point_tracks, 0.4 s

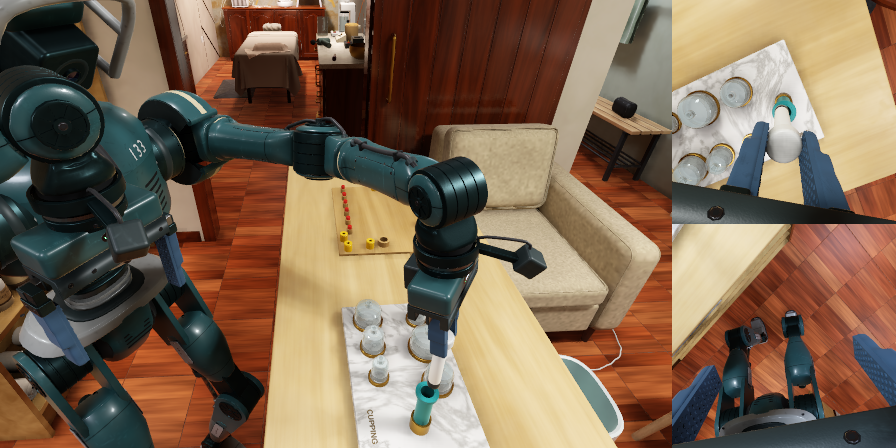R -217 89 409, 0 82 57, -48 50 -72, 110. L 138 145 498, 13 85 52, -53 50 -68, 26. Base. Camera 637, 0 -82 -57
0: (88.1, 212.5, 0.340)
1: (176.9, 271.7, 0.455)
2: (68.9, 353.9, 0.362)
10: (444.3, 261.4, 0.436)
11: (436.3, 348.9, 0.482)
12: (448.7, 323.7, 0.514)
base: (0.000, 0.000, 0.000)

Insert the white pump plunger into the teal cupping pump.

10: (436.1, 269.3, 0.441)
11: (430.1, 353.0, 0.490)
12: (440.7, 331.9, 0.516)
